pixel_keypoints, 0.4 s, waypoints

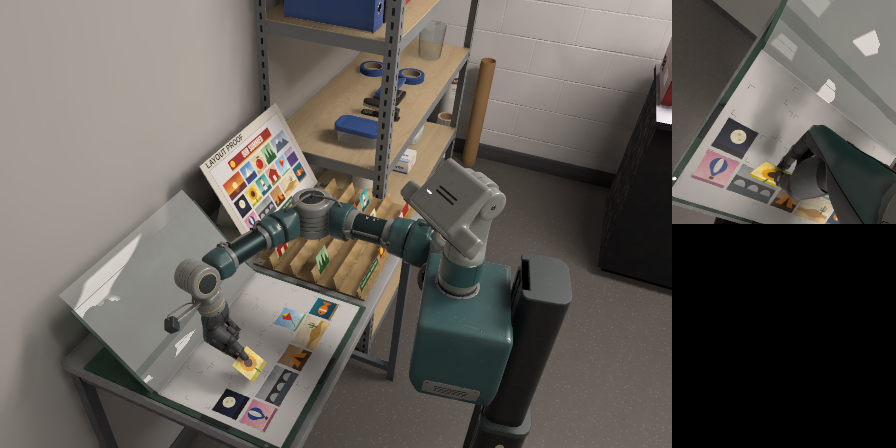R -209 292 1263, 70 70 17, -54 35 77, 0, tips 15 40 124, 17 52 126, 6 44 67, -10 42 59, -22 40 54. Base. Camera 1084, 3 -78 -62

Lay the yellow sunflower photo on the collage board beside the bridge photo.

R365657506406710505402712505t501505498i501495498m500500500r500500500l501500501 B500500500
